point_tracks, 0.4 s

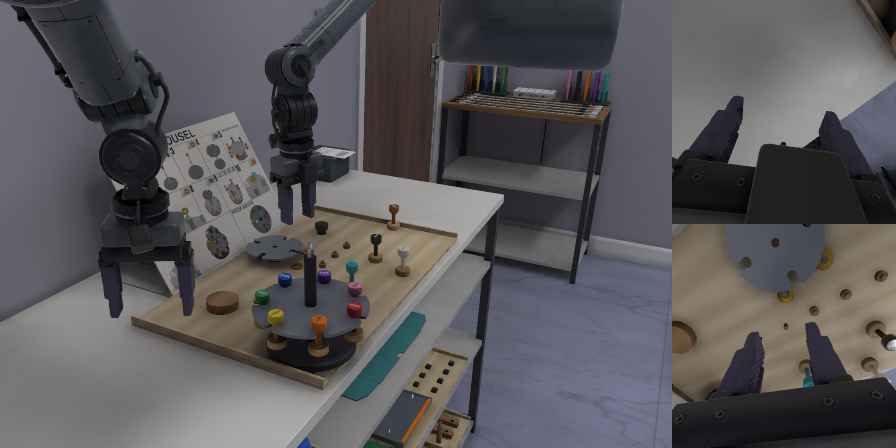R -77 -20 1271, 0 92 38, 74 -26 62, 45. L -242 106 840, -1 92 38, 100 -2 7, 82. Base. Camera 1420, 0 -92 -38
0: (295.2, 154.9, 1.225)
1: (283.9, 217.0, 1.251)
2: (309.0, 209.0, 1.291)
10: (141.7, 218.8, 0.794)
11: (190.5, 302.1, 0.843)
12: (111.8, 304.2, 0.836)
base: (0.000, 0.000, 0.000)

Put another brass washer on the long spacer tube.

0: (295.4, 175.9, 1.254)
1: (284.2, 236.3, 1.279)
2: (308.8, 227.8, 1.320)
10: (141.4, 218.9, 0.794)
11: (190.4, 302.2, 0.843)
12: (111.7, 304.4, 0.836)
